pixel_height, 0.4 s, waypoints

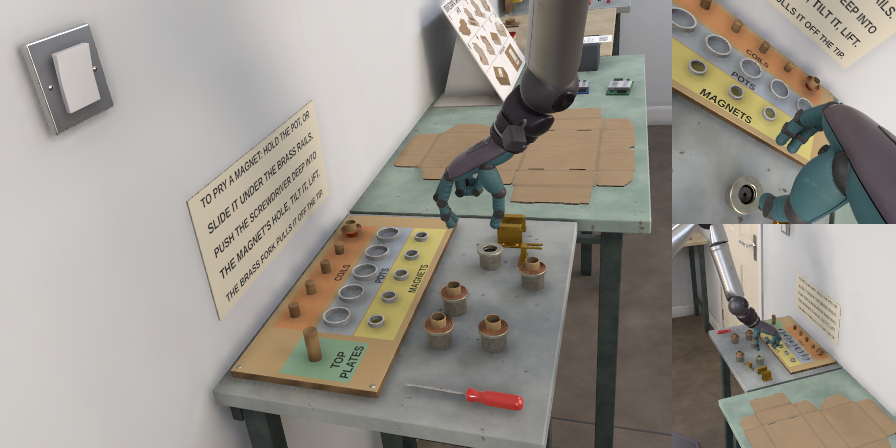R 142 487 933, 0 100 0, -91 0 42, 52, tips 15 13 124, 24 80 125, 6 80 125, -10 40 66, -21 39 59. Base. Camera 554, -7 44 89, 99 15 0

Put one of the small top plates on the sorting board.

R486220067500493499499t500500500i500500500m500500500r500500500l500501500 B500500500
